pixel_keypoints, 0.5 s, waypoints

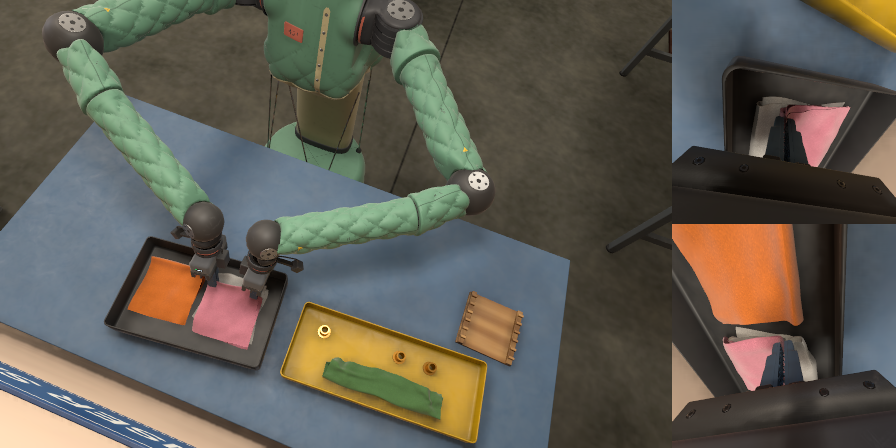R -313 144 1073, -10 72 69, 18 -67 72, 4. L -206 174 1068, -25 67 70, -21 67 -72, 3. Base. Camera 1089, 9 -44 -89

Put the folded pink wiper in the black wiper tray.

R374530506377582507380574502 L427552508419599508421592503 B500500500
